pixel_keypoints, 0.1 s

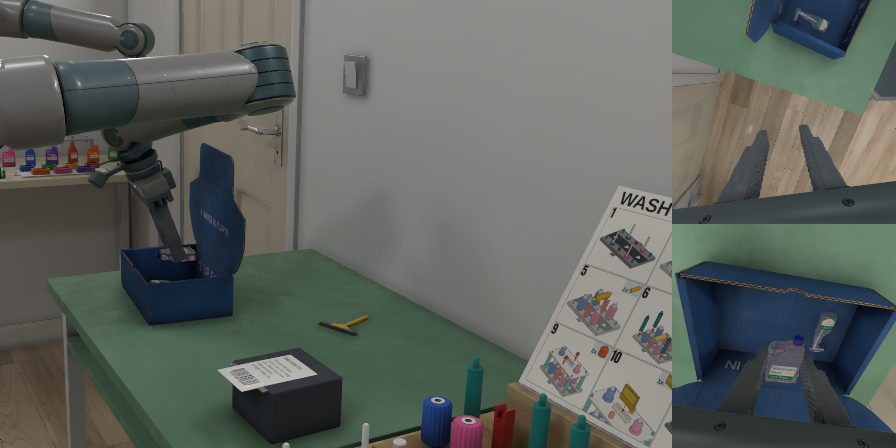R -311 51 1578, 26 87 42, -45 -28 85, 43. L -435 -138 1780, -4 97 24, -55 18 -82, 40. Base. Camera 1298, 4 -97 -24

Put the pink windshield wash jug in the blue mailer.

R318499512343586514335571511 L300322500291407500311402500 B500500500
